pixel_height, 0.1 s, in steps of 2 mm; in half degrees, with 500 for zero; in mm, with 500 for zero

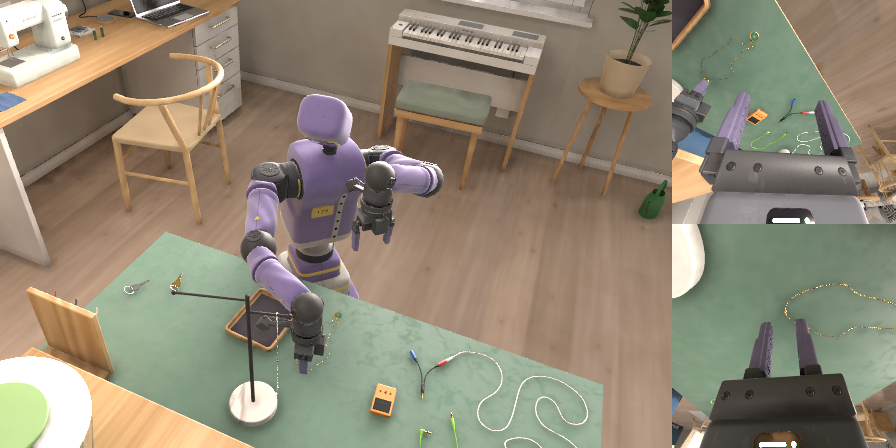R -5 1003 744, 0 100 0, 15 0 99, 23. L 131 811 942, 0 100 0, 93 0 38, 68. Camera 1819, 4 63 78, 100 -6 0

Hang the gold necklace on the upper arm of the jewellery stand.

R304362408500500500500 L370241504500500500500
